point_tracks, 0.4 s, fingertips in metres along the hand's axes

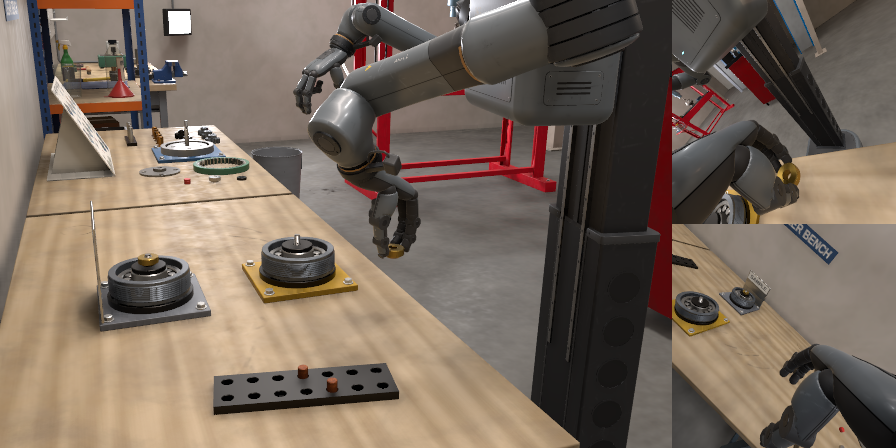R -32 -280 1631, -1 95 31, -88 14 -45, 71, tips 17 3 124, 28 90 125, 6 90 125, -13 40 67. L 88 31 1054, 0 95 30, -67 22 -71, 26, tips 16 -25 124, 25 -67 125, 6 -66 124, -13 -42 57. Camera 492, 0 -95 -30
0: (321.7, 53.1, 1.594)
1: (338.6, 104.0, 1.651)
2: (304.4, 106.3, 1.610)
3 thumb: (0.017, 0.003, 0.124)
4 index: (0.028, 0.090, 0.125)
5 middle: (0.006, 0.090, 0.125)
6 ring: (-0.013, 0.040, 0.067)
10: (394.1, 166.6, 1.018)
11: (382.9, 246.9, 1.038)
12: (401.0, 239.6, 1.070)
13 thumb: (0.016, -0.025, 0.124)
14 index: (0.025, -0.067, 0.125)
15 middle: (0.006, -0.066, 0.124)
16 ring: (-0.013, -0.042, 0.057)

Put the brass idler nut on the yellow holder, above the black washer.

0: (321.6, 53.2, 1.594)
1: (338.5, 104.0, 1.651)
2: (304.4, 106.4, 1.611)
4 index: (0.028, 0.090, 0.124)
6 ring: (-0.013, 0.040, 0.066)
10: (377.0, 157.0, 1.047)
11: (371.6, 234.6, 1.070)
12: (378.6, 228.9, 1.097)
13 thumb: (0.019, -0.044, 0.119)
14 index: (0.024, -0.056, 0.122)
15 middle: (0.006, -0.059, 0.122)
